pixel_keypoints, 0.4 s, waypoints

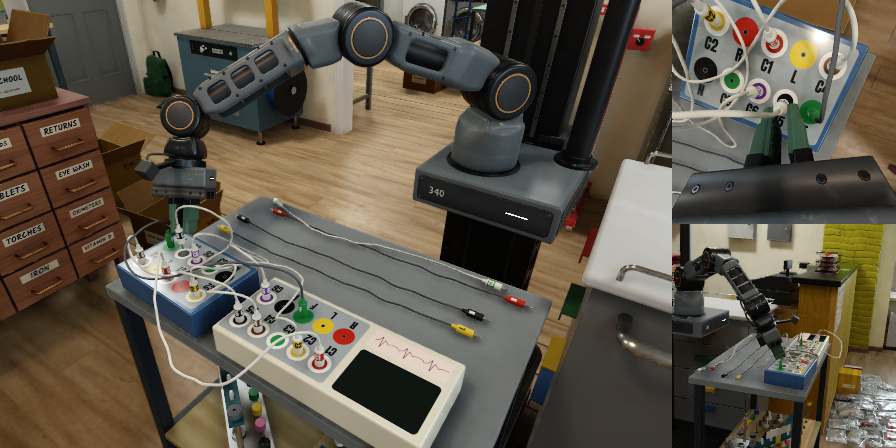R -270 4 806, -5 100 8, -99 -6 10, 11. Base. Camera 1372, 1 -85 -53

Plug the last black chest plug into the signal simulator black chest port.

R350406503355508506342507505 B500500500
